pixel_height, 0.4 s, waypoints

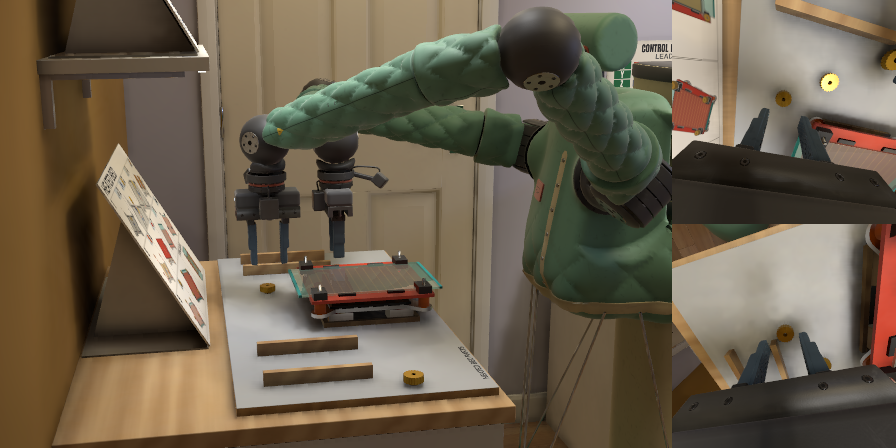R -4 438 1644, 0 100 0, 14 0 -99, 42. L -124 419 1514, 0 100 -1, 99 0 17, 41. Base. Camera 501, 0 23 97, 100 1 0

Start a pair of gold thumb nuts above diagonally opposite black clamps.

R336247062500500500500 L266264064501500501500 B500500500
